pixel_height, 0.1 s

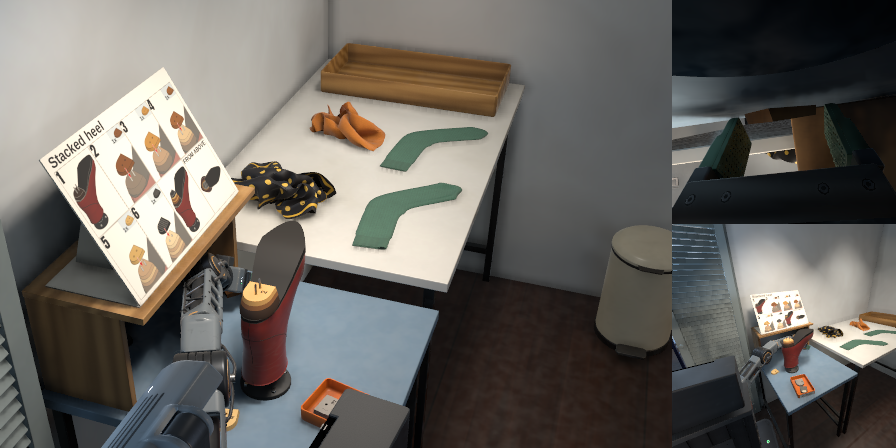R -222 1136 1559, 20 61 77, -97 1 25, 77. Base. Camera 1159, 1 53 84, 100 -1 0

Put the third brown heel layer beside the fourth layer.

R232278022500500500496 B500500500
